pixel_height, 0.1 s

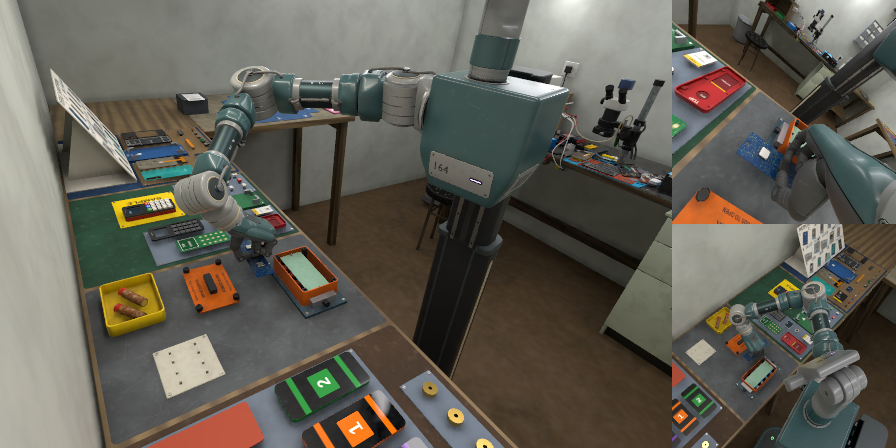R -135 540 711, 0 100 0, 84 -1 53, 4, tips 18 33 106, 18 60 107, 7 45 63, -10 42 56, -22 41 51. Base. Camera 591, 4 52 85, 100 -8 0

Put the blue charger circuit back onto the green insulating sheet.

R276260056500499500496t499504498i501493497m500500500r500501499l501500500 B500500500
